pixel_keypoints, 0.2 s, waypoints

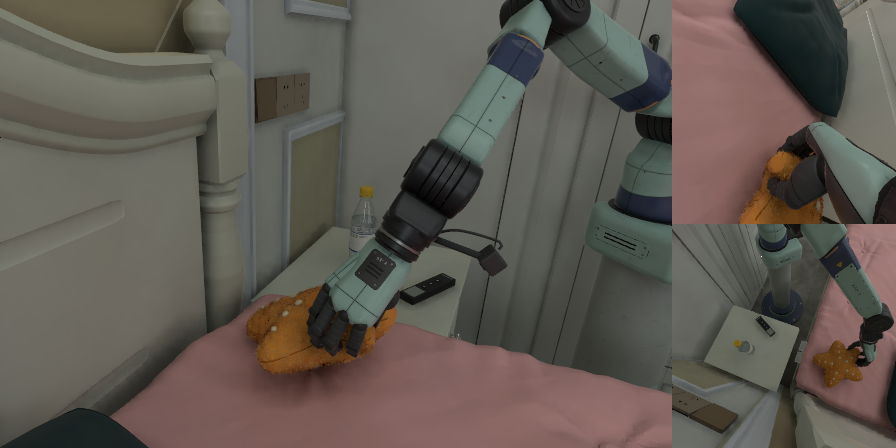R 23 152 623, -21 72 66, -62 43 -66, 22, tips 19 23 124, 24 54 124, 4 64 126, -13 78 121, -27 82 109. Camera 543, 5 -93 -37

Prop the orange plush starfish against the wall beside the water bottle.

R518526513516629484505645499t501539485i495480490m501482494r500496499l500500500
